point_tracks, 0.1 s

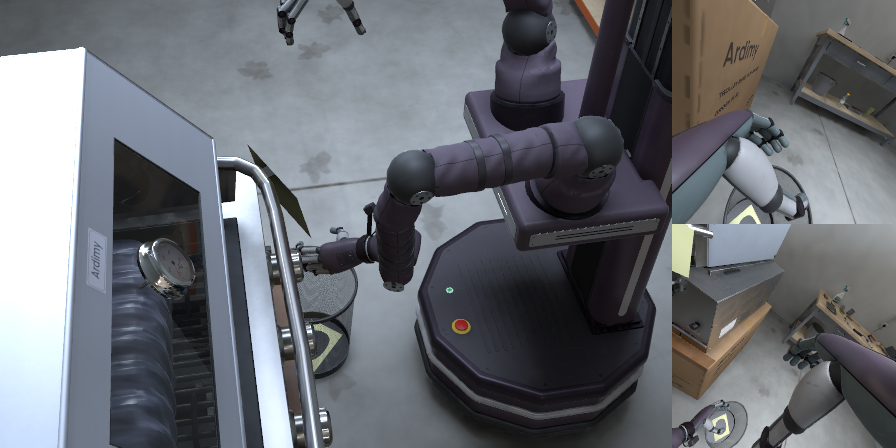R -19 -354 1681, 2 69 73, -99 13 -10, 114, tips 15 -24 137, 21 109 141, 4 109 141, -13 110 136, -28 111 118. L -42 35 2131, -39 -21 90, 86 -43 28, 70, tips 15 0 140, 21 -84 141, 4 -84 141, -13 -86 136, -27 -89 121. Camera 2099, -1 -69 -73
0: (322.9, -25.2, 1.594)
1: (360.2, 28.4, 1.687)
2: (288.7, 36.0, 1.674)
3: (0.015, -0.024, 0.137)
4: (0.021, 0.109, 0.141)
5: (0.004, 0.109, 0.141)
6: (-0.013, 0.110, 0.136)
7: (-0.028, 0.111, 0.118)
10: (337.5, 249.9, 2.023)
11: (333.7, 229.7, 2.143)
12: (300.7, 246.3, 2.118)
13: (0.015, 0.000, 0.140)
14: (0.021, -0.084, 0.141)
15: (0.004, -0.084, 0.141)
16: (-0.013, -0.086, 0.136)
17: (-0.027, -0.089, 0.121)

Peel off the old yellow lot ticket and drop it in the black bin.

0: (322.9, -25.1, 1.594)
1: (360.1, 28.5, 1.688)
2: (288.6, 36.0, 1.674)
10: (338.5, 246.9, 2.013)
11: (334.8, 226.5, 2.133)
12: (301.6, 243.2, 2.108)
15: (0.004, -0.085, 0.141)
16: (-0.013, -0.085, 0.136)
17: (-0.027, -0.088, 0.121)
